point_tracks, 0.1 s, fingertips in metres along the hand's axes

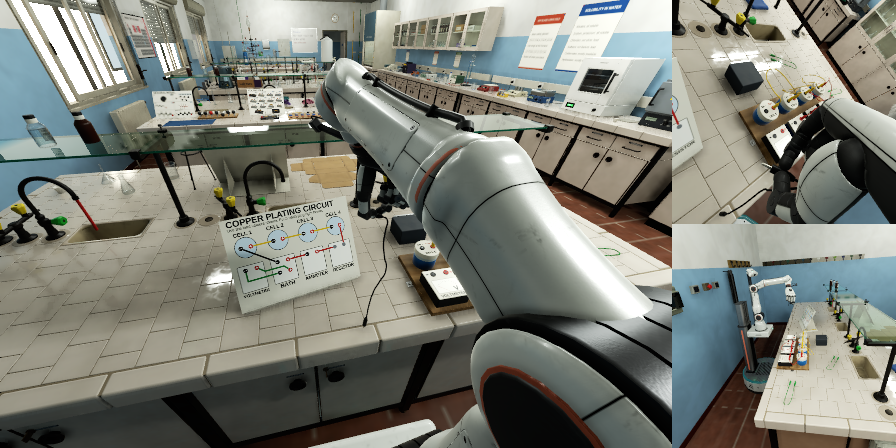R 100 -15 599, -4 88 47, 80 -25 55, 0, tips 26 51 155, 27 76 157, 9 64 89, -15 61 80, -31 59 73. Base. Camera 1599, 0 -81 -58
0: (383.5, 167.7, 0.543)
1: (373.7, 217.8, 0.594)
2: (379.6, 215.8, 0.605)
3 thumb: (0.026, 0.051, 0.155)
4 index: (0.027, 0.076, 0.157)
5 middle: (0.009, 0.064, 0.089)
6 ring: (-0.015, 0.061, 0.080)
7 little: (-0.031, 0.059, 0.073)
base: (0.000, 0.000, 0.000)

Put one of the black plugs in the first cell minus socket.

0: (397.0, 175.0, 0.565)
1: (375.5, 220.8, 0.610)
2: (382.2, 221.4, 0.619)
3 thumb: (0.026, 0.060, 0.151)
4 index: (0.028, 0.067, 0.152)
6 ring: (-0.015, 0.062, 0.079)
7 little: (-0.030, 0.059, 0.073)
